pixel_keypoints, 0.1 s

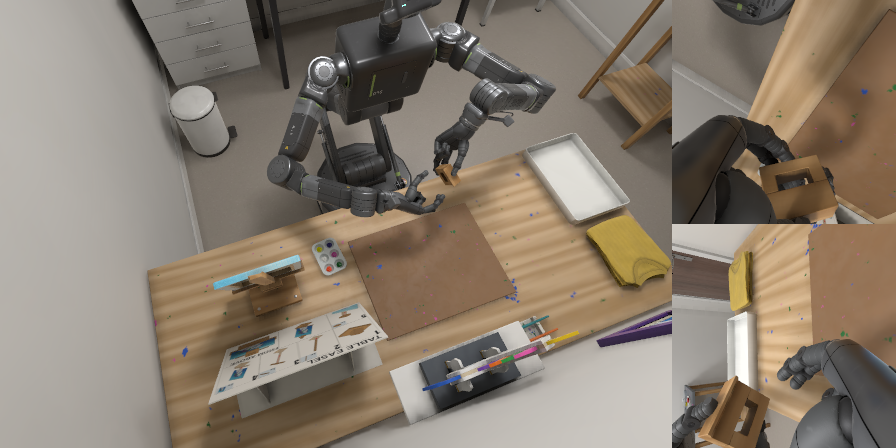R 281 -109 1071, 72 -66 23, 57 74 35, 73, tips 15 2 124, 24 90 126, 6 90 125, -10 41 65, -22 39 58. L 321 -151 1060, -27 96 1, 34 11 -93, 46, tips 15 -16 124, 25 -76 125, 7 -78 124, -10 -43 56, -22 -42 51. Base. Camera 1145, -1 -43 -90

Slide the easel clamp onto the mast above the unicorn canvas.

R566487497587430501600464499t500500500i500500500m500500500r500500501l501500501 L632356483625416489615417478t504458485i497525493m499519494r500500500l500500500 B500500500
